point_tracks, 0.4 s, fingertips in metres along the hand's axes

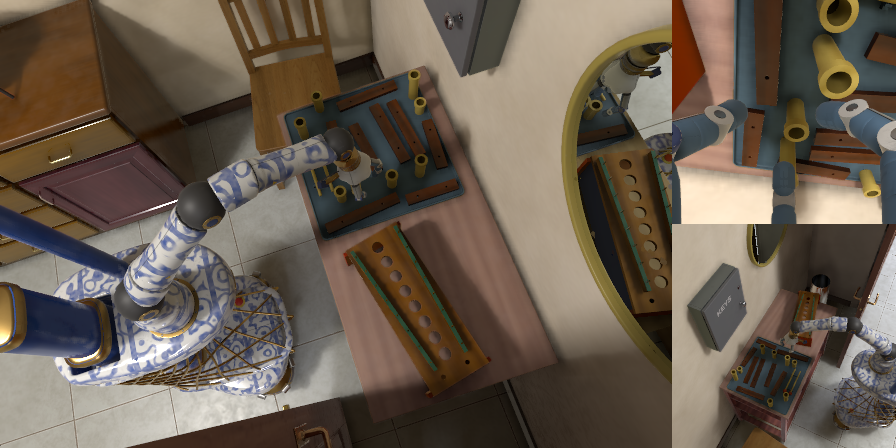R 74 -118 1322, 28 24 93, 3 -97 24, 54, tips 0 -37 147, 30 17 147, -29 17 147. Base. Camera 1400, -11 -31 -94
0: (351.2, 163.9, 1.210)
1: (362.2, 192.5, 1.313)
2: (362.5, 166.6, 1.331)
3 thumb: (0.000, -0.037, 0.147)
4 index: (0.030, 0.017, 0.147)
5 middle: (-0.029, 0.017, 0.147)
base: (0.000, 0.000, 0.000)

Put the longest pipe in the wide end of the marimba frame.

0: (351.5, 163.4, 1.211)
1: (362.4, 190.6, 1.315)
2: (362.7, 167.6, 1.331)
3 thumb: (0.000, -0.033, 0.146)
4 index: (0.028, 0.017, 0.147)
5 middle: (-0.028, 0.016, 0.147)
base: (0.039, 0.049, 0.000)
